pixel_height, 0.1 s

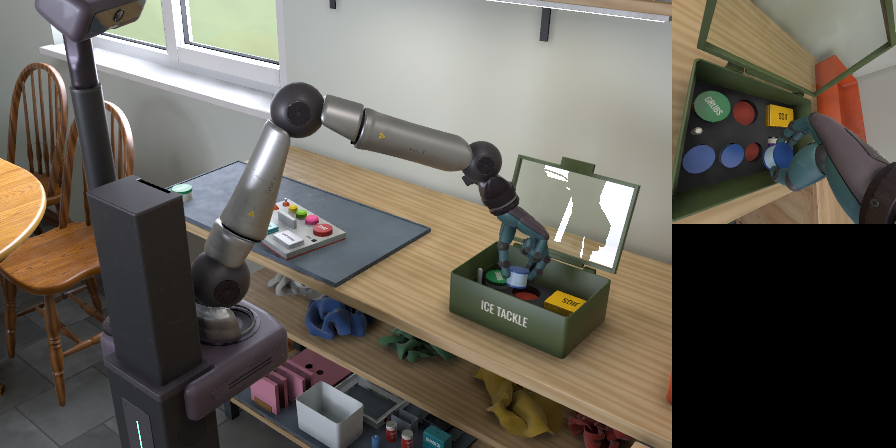R 336 760 1305, -12 94 -31, 96 18 19, 30, tips 15 23 124, 24 68 126, 6 68 125, -10 42 56, -22 41 51. Base. Camera 879, -1 44 90, 100 2 0

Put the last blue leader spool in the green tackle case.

R516286084500500500486t501512498i499492498m500495498r500500500l500500500 B500500500
